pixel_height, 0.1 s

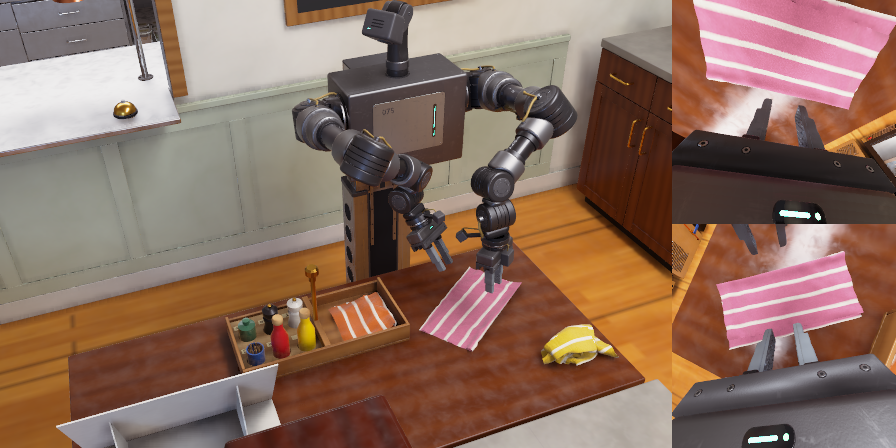R 238 1162 1460, 47 81 -36, -60 0 -80, 27. L 353 1164 1373, 5 100 -4, 60 0 80, 34. Base. Camera 1272, -3 57 82, 100 4 0

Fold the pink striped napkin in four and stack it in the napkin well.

R444267097499499498519 L492289086502500502516 B500500500
